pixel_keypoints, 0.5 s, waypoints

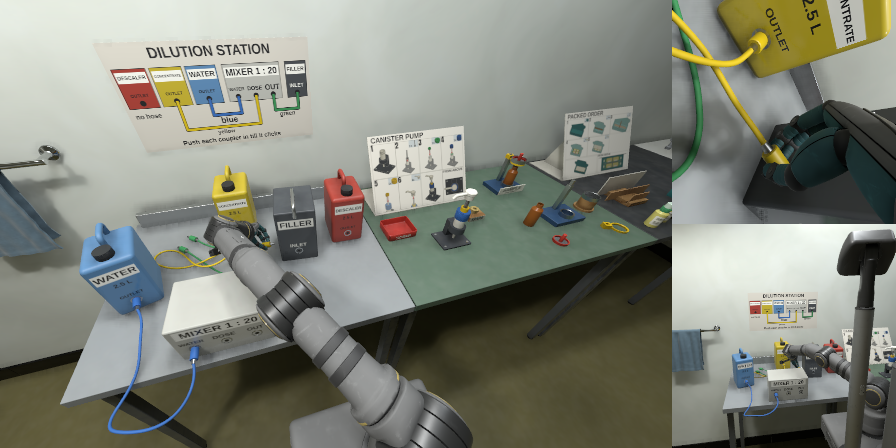R -226 64 834, 38 63 68, -9 -71 70, 13, tips 12 26 104, 20 52 105, 6 51 105. Base. Camera 658, 0 -76 -65

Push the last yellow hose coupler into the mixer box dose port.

R367503309410537323410529316t503520493i499490497m499492497 B499499500
